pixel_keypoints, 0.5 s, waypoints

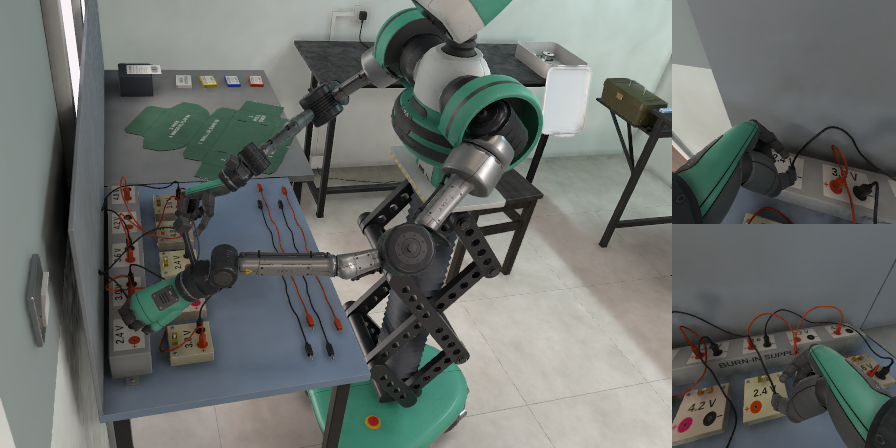R -338 14 1425, -23 97 -2, -97 -23 12, 9, tips 15 30 124, 15 64 125, 6 43 73, -10 41 65, -21 39 59. L -382 163 1171, -54 33 77, 68 -36 63, 8, tips 15 -30 125, 16 -64 126, 7 -43 74, -10 -42 65, -21 -39 59. Base. Camera 972, 12 -81 -58

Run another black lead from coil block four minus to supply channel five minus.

R375395483375472510360467507t500500500i500500500m500500501r500499500l500500500 L343563499338610494321619491t500500500i500499500m500499501r500501501l500500500 B500500500
